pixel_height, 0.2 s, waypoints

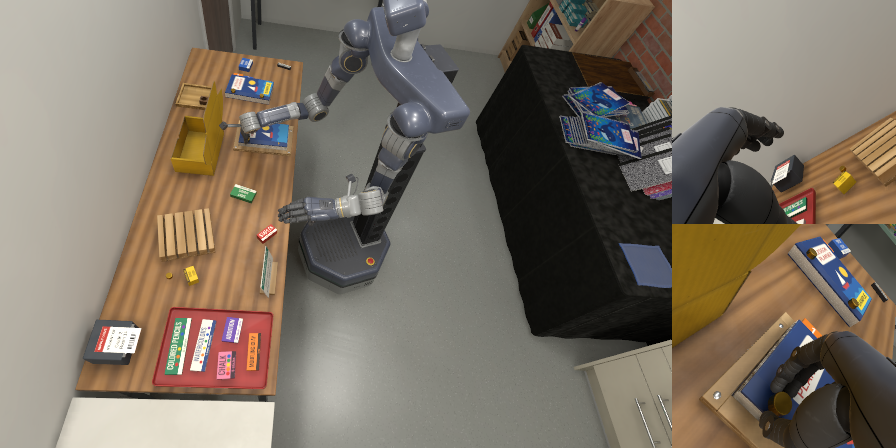R -217 1271 1191, 1 100 0, -20 0 98, 21, tips 20 29 124, 23 63 124, 6 67 124, -10 43 56, -22 42 51. L 22 993 624, -57 82 -6, 82 57 8, 96, tips 15 12 123, 21 -106 124, 4 -106 125, -13 -107 122, -28 -104 102. Base. Camera 1322, 12 85 52, 99 -14 0

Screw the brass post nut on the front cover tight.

R246138050500498499503t500500500i500503501m500503501r500500500l500500500 L296216329500500500500 B500500500
